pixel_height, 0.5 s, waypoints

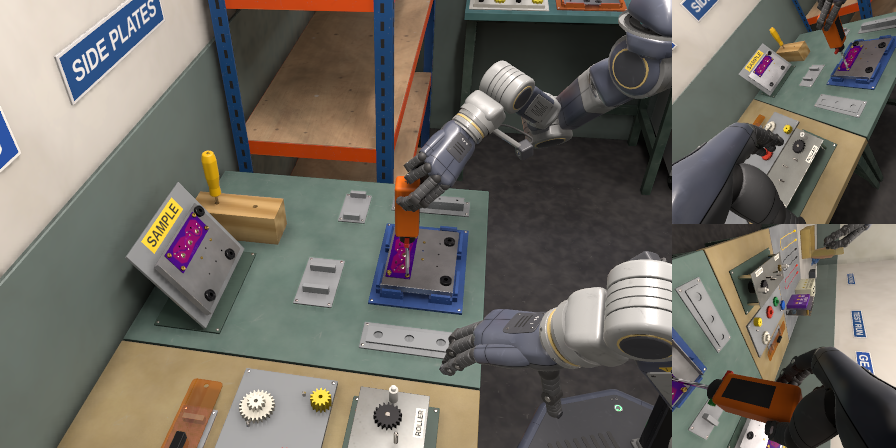R 90 644 866, -70 69 19, -27 -1 -96, 36, tips 15 20 125, 24 71 125, 7 72 125, -11 43 56, -22 42 51. L 165 611 450, 0 100 0, 75 0 -66, 96, tips 15 12 123, 21 -106 124, 4 -106 125, -13 -107 122, -28 -104 102. Base. Camera 864, -3 63 78, 100 6 0

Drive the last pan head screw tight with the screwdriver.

R408192220500480500485t511531490i498488497m499487497r500500500l501499500 L506379252 B500500500
